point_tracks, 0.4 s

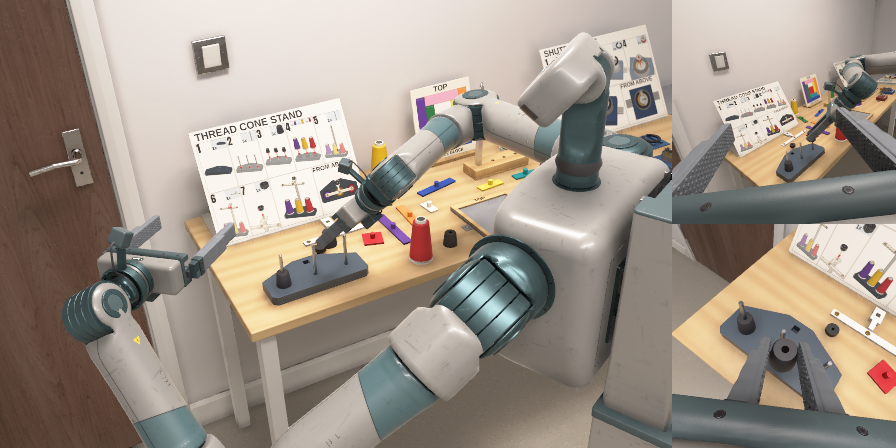R -18 29 1634, -50 46 73, 57 -46 68, 34. L -239 7 1209, 33 -43 84, 94 9 -32, 128. Base. Camera 1019, -6 -85 -52
0: (355.1, 210.3, 1.546)
1: (320.1, 241.6, 1.616)
2: (334.0, 230.2, 1.652)
10: (151.0, 262.2, 1.108)
11: (230.4, 231.4, 1.185)
12: (151.2, 223.4, 1.233)
base: (0.000, 0.000, 0.000)

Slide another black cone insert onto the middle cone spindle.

0: (355.8, 212.3, 1.541)
1: (322.1, 242.4, 1.615)
2: (333.6, 233.1, 1.644)
10: (151.4, 261.8, 1.108)
11: (230.8, 231.1, 1.185)
12: (151.6, 223.1, 1.233)
